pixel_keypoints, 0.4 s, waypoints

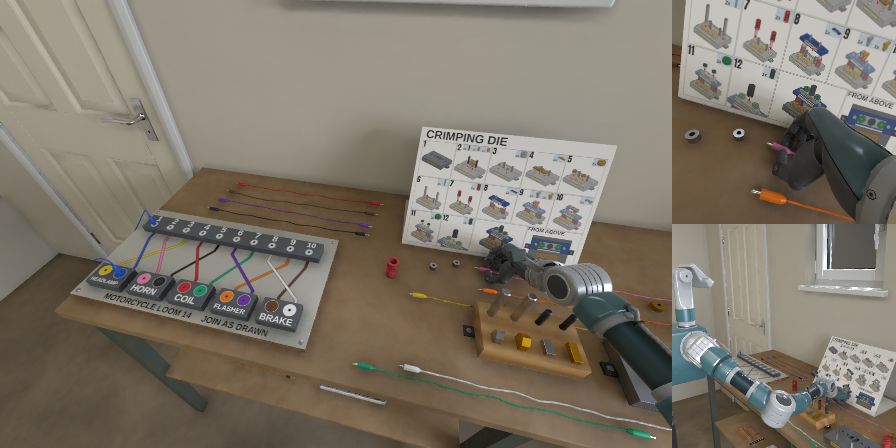R 372 117 724, -36 49 80, 33 -74 59, 0, tips 19 33 106, 19 54 109, 7 44 74, -10 40 66, -22 39 59. Base. Camera 1433, 0 -72 -69

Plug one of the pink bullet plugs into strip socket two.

R688540503647572506647566500t500510495i502490493m500500497r500501497l501501498 B500500500
